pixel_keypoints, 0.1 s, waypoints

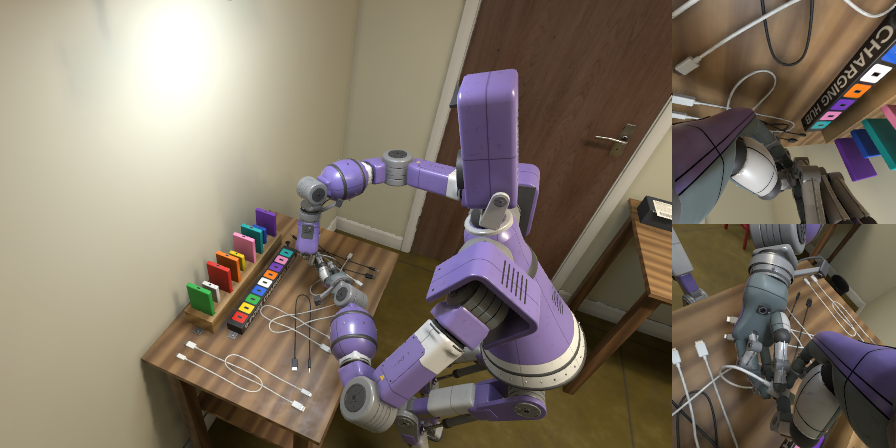R -75 95 1284, -4 49 87, -13 86 -50, 4, tips 17 33 106, 18 60 109, 6 45 63, -10 43 56. L -58 98 1275, -43 -80 42, 1 -46 -89, 1, tips 15 -39 124, 21 -55 126, 7 -55 125, -10 -41 58. Base. Camera 1049, 8 -74 -66

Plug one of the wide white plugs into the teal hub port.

R475517500476537502474552498t500495500i499506499m500499501r500500500 L497597500480545503480547496t506462478i498520490m498520489r500500499 B500499500
